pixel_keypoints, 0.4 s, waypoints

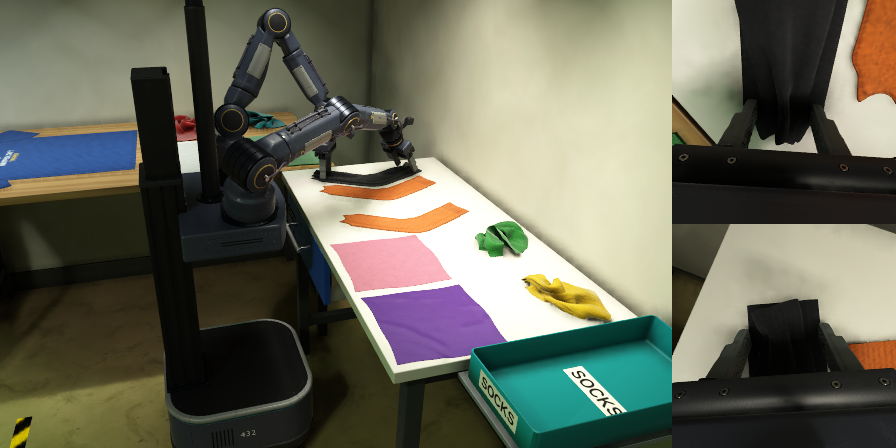R 253 -213 2115, 40 60 70, 67 33 -66, 70. L -36 -182 2055, -1 90 44, -26 42 -87, 55. Base. Camera 1568, 1 -90 -44

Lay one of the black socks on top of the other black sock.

R558370497557399501581411493 L489366497485424489493408504 B500500500
